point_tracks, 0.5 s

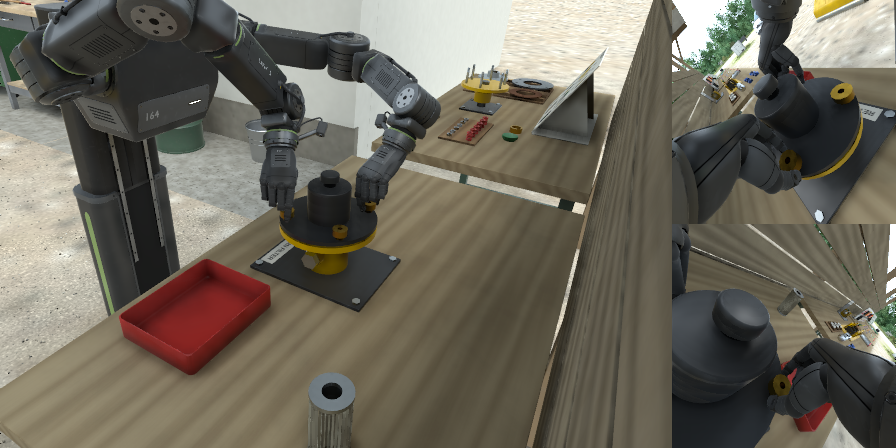R -91 -24 885, -3 86 51, 5 51 -86, 14, tips 12 20 105, 13 58 106, 5 36 62, -8 34 55, -18 33 50. L 66 -41 922, -4 86 51, 71 -33 62, 13, tips 13 -21 104, 13 -57 106, 6 -37 62, -8 -34 55, -18 -33 50. Base. Camera 572, 4 -86 -51
0: (285.5, 150.2, 0.823)
1: (287.1, 205.8, 0.899)
2: (286.3, 214.7, 0.870)
3: (0.012, 0.020, 0.105)
4: (0.013, 0.058, 0.106)
5: (0.005, 0.036, 0.062)
6: (-0.008, 0.034, 0.055)
7: (-0.018, 0.033, 0.050)
10: (373.8, 144.1, 0.860)
11: (374.2, 199.5, 0.932)
12: (362.8, 204.7, 0.912)
13: (0.013, -0.021, 0.104)
14: (0.013, -0.057, 0.106)
15: (0.006, -0.037, 0.062)
16: (-0.008, -0.034, 0.055)
17: (-0.018, -0.033, 0.050)
base: (0.000, 0.000, 0.000)

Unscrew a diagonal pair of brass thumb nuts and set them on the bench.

0: (285.7, 149.5, 0.823)
1: (282.2, 208.0, 0.888)
2: (290.7, 211.1, 0.880)
3: (0.013, 0.037, 0.099)
4: (0.015, 0.042, 0.100)
5: (0.005, 0.036, 0.057)
6: (-0.008, 0.034, 0.052)
7: (-0.017, 0.033, 0.048)
10: (372.9, 143.6, 0.860)
11: (366.7, 198.9, 0.931)
12: (369.2, 203.8, 0.914)
13: (0.014, -0.037, 0.100)
14: (0.015, -0.041, 0.100)
15: (0.006, -0.037, 0.057)
16: (-0.008, -0.034, 0.052)
17: (-0.017, -0.033, 0.048)
